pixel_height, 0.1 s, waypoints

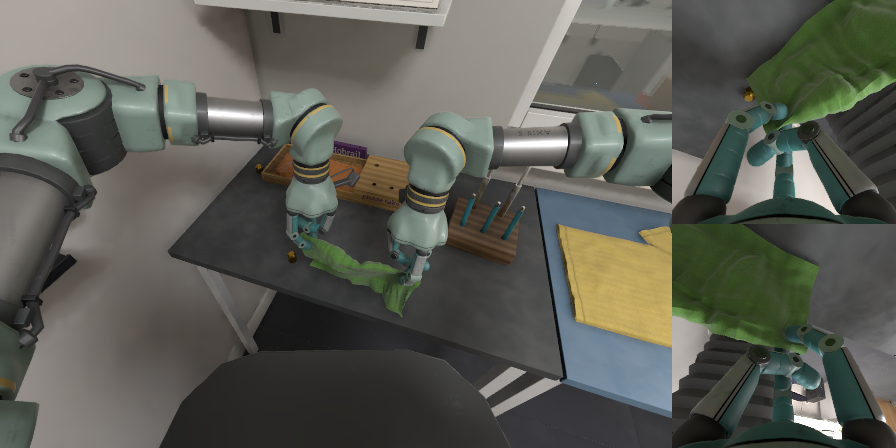R 122 461 296, -8 97 -23, 90 -3 -44, 14, tips 0 28 102, 9 5 147, -6 1 145. L -47 459 375, -4 99 -13, 90 -2 -44, 14, tips 0 -28 101, 6 -1 145, -9 -5 147. Base. Head -1 47. Camera 565, 0 74 68, 100 0 0

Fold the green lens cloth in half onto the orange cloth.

R402279099500500500486t500500498i494497497m503501499 L310243102500500500486t500500500i498498500m506502498 B500500500 E500499
